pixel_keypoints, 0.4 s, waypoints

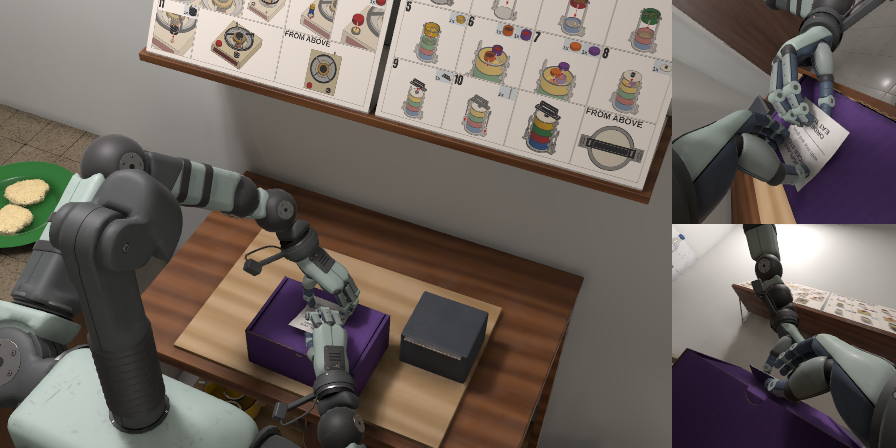R -41 169 1515, -30 -27 92, 16 -96 -23, 16, tips 13 25 105, 18 53 105, 3 53 105, -10 54 102. L -15 141 1558, 1 71 70, -89 -31 33, 44, tips 13 -11 105, 18 -68 105, 4 -68 105, -10 -68 102. Base. Camera 1286, -1 -72 -69

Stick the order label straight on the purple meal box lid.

R493700497t499500500i500500500m500499500r500500500 L488555504471616504507638503t497500499i500500501m500498500r500499500 B500500500
